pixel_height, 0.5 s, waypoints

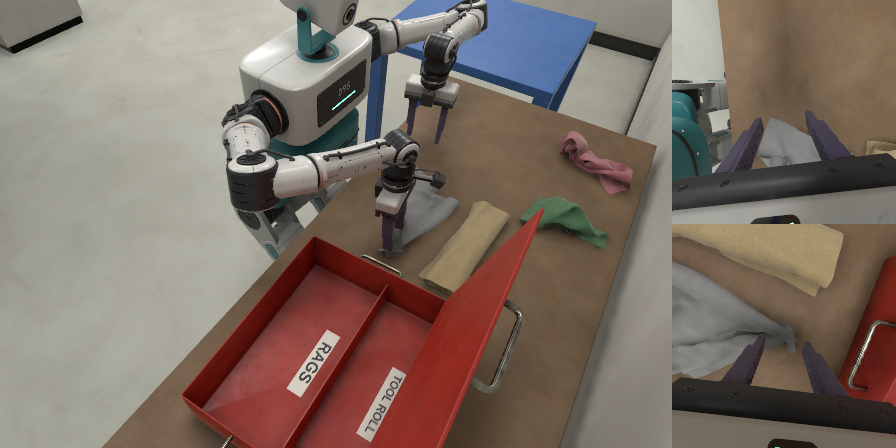R 142 846 686, 5 100 -3, -43 0 -90, 62. L 251 815 1023, 1 100 0, 92 -1 -40, 70. Base. Camera 904, 0 76 65, 100 -1 0

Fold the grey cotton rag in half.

R401219096502499503508 L423134089500500500500 B500500500
